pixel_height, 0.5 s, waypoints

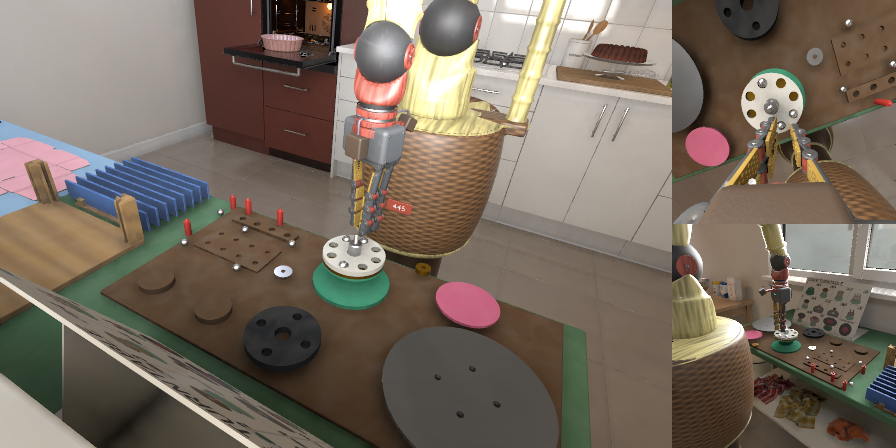R 75 357 595, 0 100 -1, -68 1 74, 21. Camera 483, 4 53 85, 100 -7 0

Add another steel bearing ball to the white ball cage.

R264210117500553500500
